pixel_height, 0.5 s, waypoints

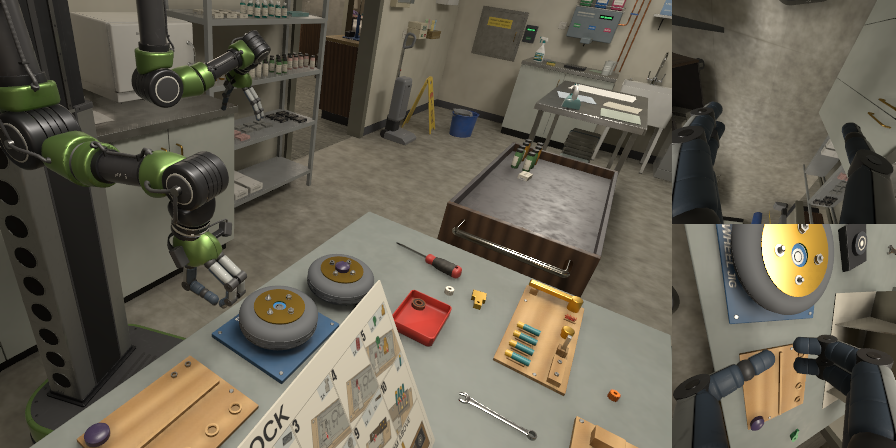R -138 528 587, 43 88 -18, 79 -47 -39, 17, tips 0 -18 129, 12 17 131, -12 16 130. L -276 454 1492, 7 99 12, -92 1 40, 126, tips 0 75 145, 12 -74 147, -12 -74 147. Base. Camera 648, 6 50 86, 99 -12 0

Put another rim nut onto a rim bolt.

R193325099471378547501t500500500i500500500m500500500 L241110194 B501500500
